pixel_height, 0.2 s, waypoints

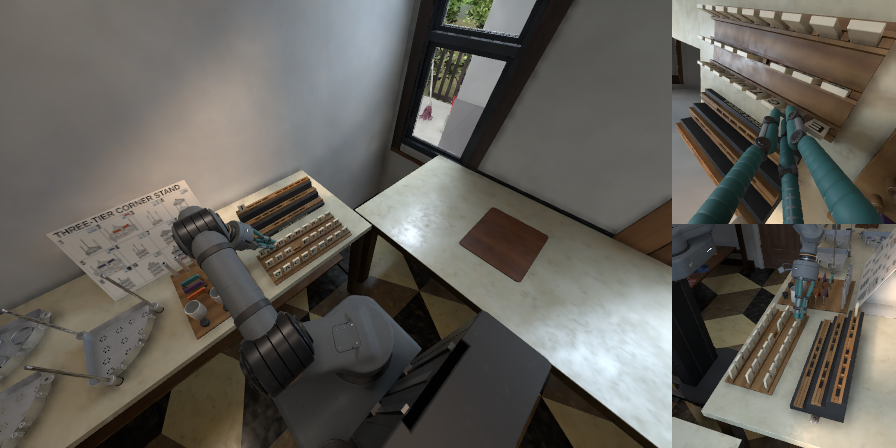R -273 767 545, 46 81 37, 23 29 -93, 10. Base. Camera 828, 0 76 65, 100 0 0

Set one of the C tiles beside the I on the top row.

R269241074500500500498 B500500500
